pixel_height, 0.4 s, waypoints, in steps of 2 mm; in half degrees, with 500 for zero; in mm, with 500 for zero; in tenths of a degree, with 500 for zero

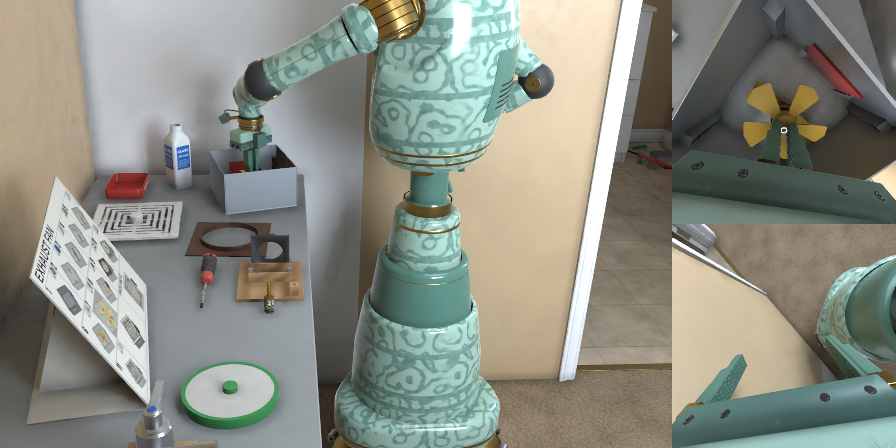R 360 780 2065, 35 93 6, -42 21 -89, 110. L -215 720 1936, 0 100 1, 67 -1 74, 10. Base. Camera 1579, 1 41 91, 100 -2 0

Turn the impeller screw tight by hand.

R454177400500500500500 L251169430500567501503 B500500500
